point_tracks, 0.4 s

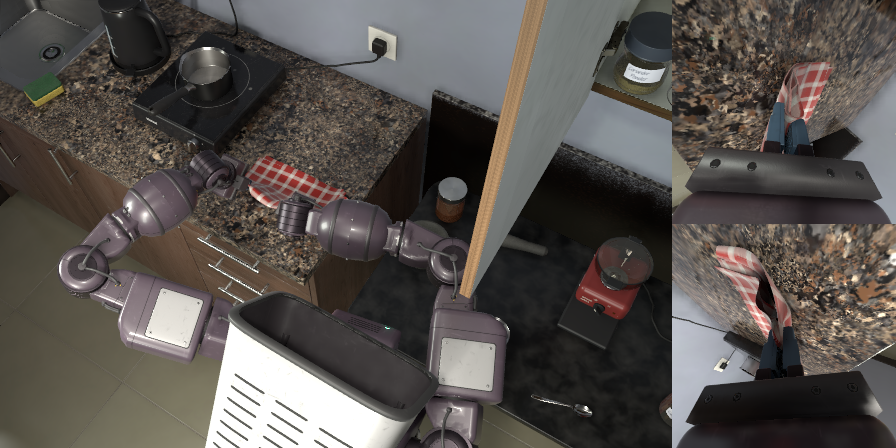R -88 -27 1670, 1 -8 100, -39 92 8, 4. L -234 -104 1732, 30 10 95, 42 -91 -4, 5. Camera 2383, -5 -53 -85
0: (295.0, 215.1, 1.550)
1: (300.2, 207.2, 1.669)
2: (296.3, 216.2, 1.671)
10: (218.9, 172.8, 1.618)
11: (243.2, 176.5, 1.731)
12: (239.0, 185.5, 1.732)

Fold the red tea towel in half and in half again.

0: (290.3, 230.2, 1.566)
1: (294.3, 225.2, 1.686)
2: (290.2, 234.0, 1.686)
10: (215.8, 188.2, 1.636)
11: (238.4, 194.1, 1.750)
12: (233.7, 203.5, 1.749)
